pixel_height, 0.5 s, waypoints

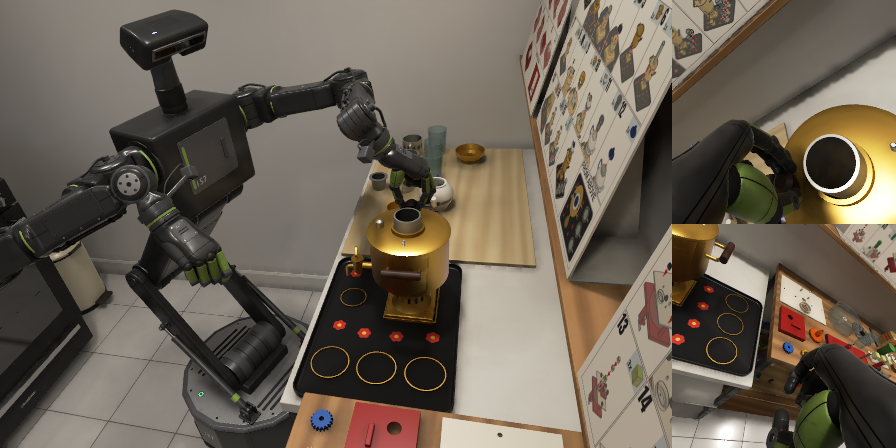R -301 570 689, 0 100 0, 83 0 -55, 8, tips 17 31 106, 18 64 108, 7 43 74, -10 41 66, -22 39 60. L 96 578 898, -2 100 1, -100 -2 8, 18, tips 17 -31 124, 23 -61 125, 6 -66 126, -10 -40 64, -21 -39 58. Base. Camera 827, -7 56 82, 99 12 0

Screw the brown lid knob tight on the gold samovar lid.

R211280257500500500501t499500501i500500500m500500500r500500500l500500500 L410202250499599501485t500498500i500501500m500501500r500500498l500499499 B500500500
